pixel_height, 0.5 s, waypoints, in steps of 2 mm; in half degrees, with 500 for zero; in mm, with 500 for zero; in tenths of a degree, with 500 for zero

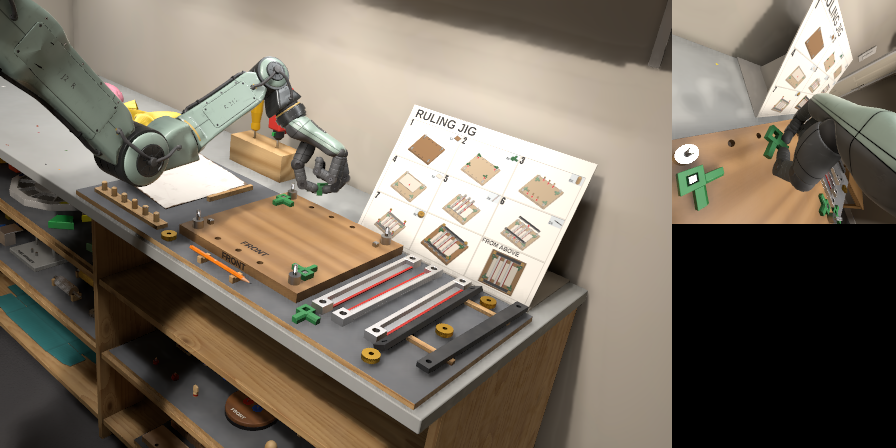R 35 556 1332, 4 97 -25, 100 -6 -5, 0, tips 22 40 129, 25 66 130, 8 53 76, -13 51 68. Base. Camera 1406, 5 42 91, 99 -12 0

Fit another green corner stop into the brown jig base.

R357228413499563500499t501507497i501494497m500500499r500501499
